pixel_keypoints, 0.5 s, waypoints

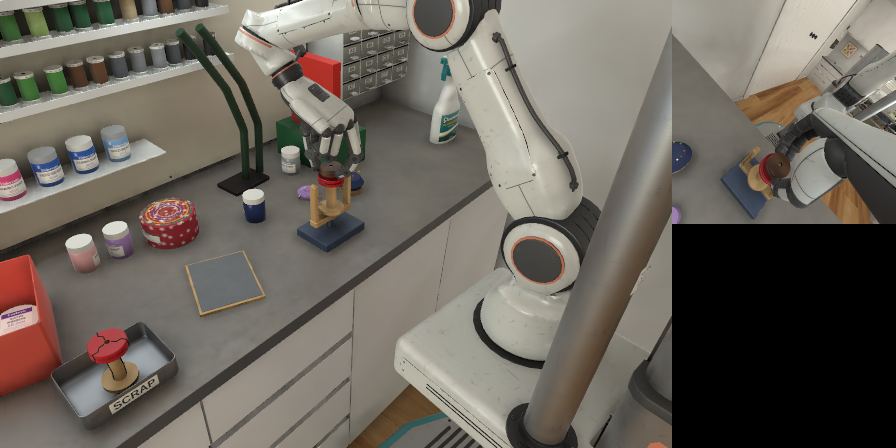R -12 -126 1055, 0 81 59, 89 27 -36, 39, tips 17 35 176, 35 96 178, 9 94 177, -14 61 79, -31 60 72. Base. Camera 687, 0 -82 -58

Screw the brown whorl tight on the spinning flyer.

R494332500486406499503415500t508513498i498492498m500496499r500500500l501500500 B500500500
